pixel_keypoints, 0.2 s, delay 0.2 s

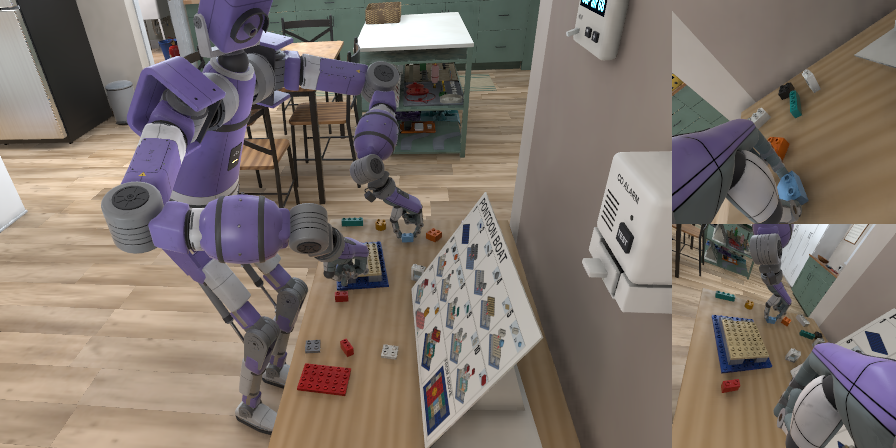R 18 119 1004, 2 82 57, 69 -42 59, 0, tips 21 44 80, 17 48 124, 6 43 74, -10 40 66. L 199 26 1346, 7 85 53, -100 5 5, 15, tips 15 -25 124, 16 -66 125, 7 -44 67, -10 -40 59. Base. Camera 761, -7 -85 -52

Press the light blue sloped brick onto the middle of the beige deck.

Rt500501501i500501501m500499500r500500500 L568441472564500473571499474t502483495i502517495m500500496r500499498 B500500500
